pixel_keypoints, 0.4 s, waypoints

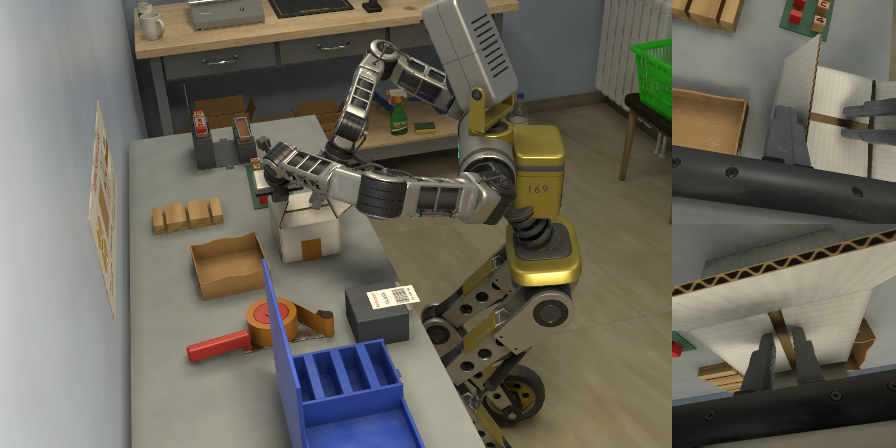R -50 -54 1981, -40 84 37, 25 49 -83, 19. L -142 -65 1920, -12 34 93, 97 -17 19, 0. Base. Camera 1096, -6 -85 -52

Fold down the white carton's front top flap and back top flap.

R500384493479443493483454493 L457446514458474513449476513
